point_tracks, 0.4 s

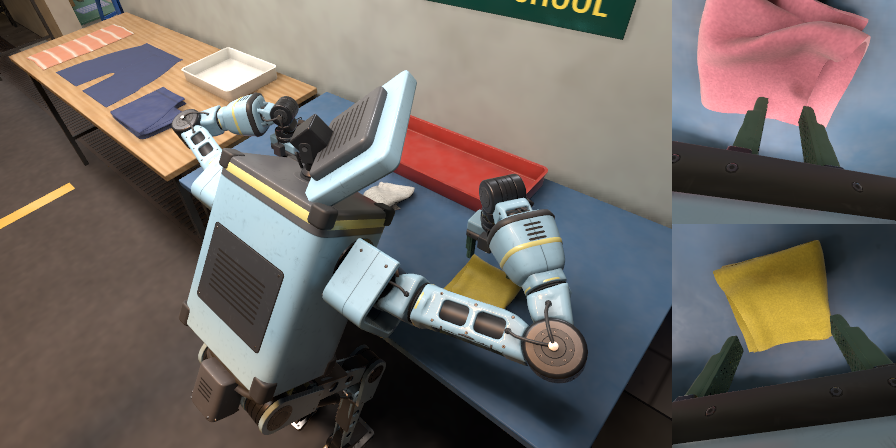R 354 88 1043, 12 71 69, 71 42 -56, 90. L -147 -168 1461, 2 78 63, 72 43 -55, 33. Base. Camera 945, -11 -71 -70
0: (495.6, 224.3, 0.960)
1: (468.1, 250.2, 1.074)
2: (511.5, 272.9, 1.012)
10: (286.1, 137.3, 1.386)
11: (294.8, 173.8, 1.447)
12: (283.8, 167.8, 1.476)
base: (0.000, 0.000, 0.000)

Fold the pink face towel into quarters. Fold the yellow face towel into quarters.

0: (495.5, 224.4, 0.960)
1: (468.0, 250.3, 1.074)
2: (511.4, 273.0, 1.012)
10: (288.8, 147.6, 1.404)
11: (296.4, 183.5, 1.463)
12: (285.6, 177.6, 1.491)
